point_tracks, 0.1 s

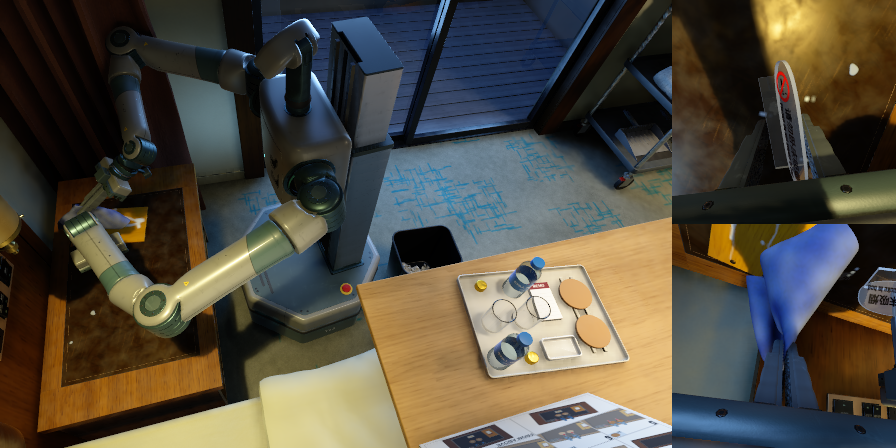R -747 -38 1281, -74 65 18, 54 72 -43, 4. L -659 155 1306, -10 55 83, -81 44 -39, 41. Base. Camera 1769, 9 -55 -83
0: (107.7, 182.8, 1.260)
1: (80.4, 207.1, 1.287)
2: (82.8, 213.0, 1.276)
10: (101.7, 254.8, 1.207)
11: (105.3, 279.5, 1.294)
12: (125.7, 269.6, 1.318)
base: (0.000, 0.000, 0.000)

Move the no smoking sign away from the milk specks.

0: (107.8, 182.8, 1.260)
1: (80.6, 207.5, 1.286)
2: (82.7, 212.6, 1.277)
10: (124.5, 252.5, 1.211)
11: (128.0, 276.3, 1.301)
12: (145.7, 268.4, 1.320)
